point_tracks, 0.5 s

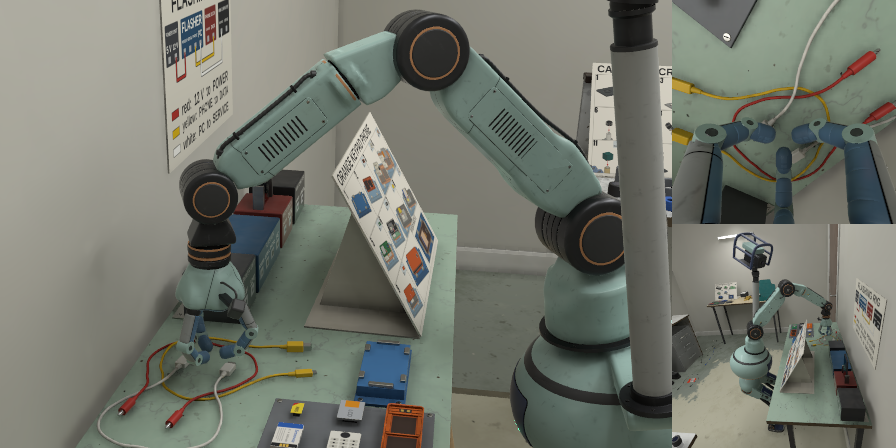R -179 192 1254, -3 94 34, -100 -2 -2, 20, tips 0 -19 132, 15 9 132, -16 9 132. Base. Camera 1472, 2 -93 -36
0: (209.1, 279.8, 1.213)
1: (224.8, 356.3, 1.255)
2: (196.7, 355.7, 1.254)
3: (0.000, -0.019, 0.132)
4: (0.015, 0.009, 0.132)
5: (-0.016, 0.009, 0.132)
base: (0.000, 0.000, 0.000)

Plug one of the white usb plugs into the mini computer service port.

0: (212.3, 307.4, 1.222)
1: (227.5, 382.5, 1.264)
2: (199.3, 381.9, 1.263)
3: (0.000, -0.018, 0.132)
4: (0.016, 0.010, 0.132)
